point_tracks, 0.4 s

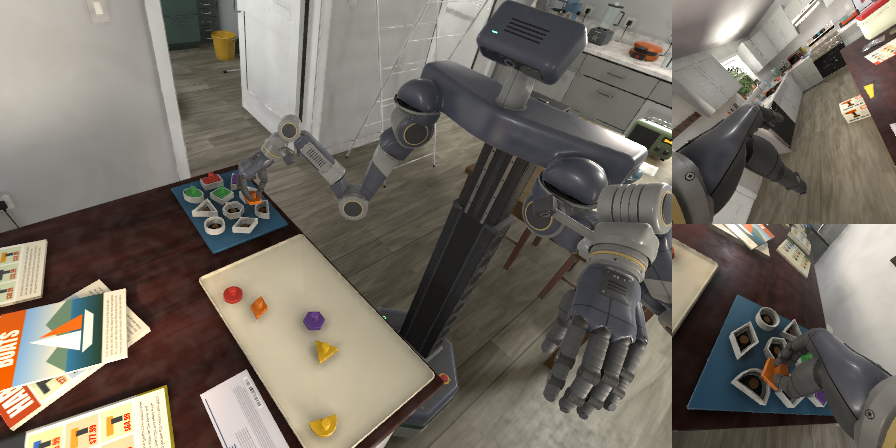R -256 -95 1169, -12 74 67, -93 15 -33, 8, tips 15 34 124, 24 57 125, 5 57 124, -10 43 56, -22 42 51. L 269 177 468, -32 89 32, 41 -17 89, 96, tips 15 12 123, 21 -106 124, 4 -106 125, -13 -107 122, -28 -104 102. Base. Camera 821, 12 -73 -67
0: (251.1, 159.4, 1.090)
1: (256.9, 191.8, 1.174)
2: (247.7, 192.9, 1.165)
3: (0.015, 0.034, 0.124)
4: (0.024, 0.057, 0.125)
5: (0.005, 0.057, 0.124)
6: (-0.010, 0.043, 0.056)
7: (-0.022, 0.042, 0.051)
10: (605.4, 284.7, 0.430)
11: (548.0, 344.6, 0.520)
12: (557.4, 393.0, 0.416)
13: (0.015, 0.012, 0.123)
14: (0.021, -0.106, 0.124)
15: (0.004, -0.106, 0.125)
16: (-0.013, -0.107, 0.122)
17: (-0.028, -0.104, 0.102)
base: (0.000, 0.000, 0.000)

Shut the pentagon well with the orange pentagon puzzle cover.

0: (247.0, 151.3, 1.136)
1: (251.6, 183.2, 1.220)
2: (245.3, 183.9, 1.213)
3: (0.018, 0.051, 0.118)
4: (0.022, 0.045, 0.121)
5: (0.005, 0.051, 0.121)
6: (-0.011, 0.043, 0.056)
7: (-0.021, 0.041, 0.052)
10: (605.1, 284.3, 0.430)
11: (547.8, 344.3, 0.520)
12: (557.1, 392.6, 0.416)
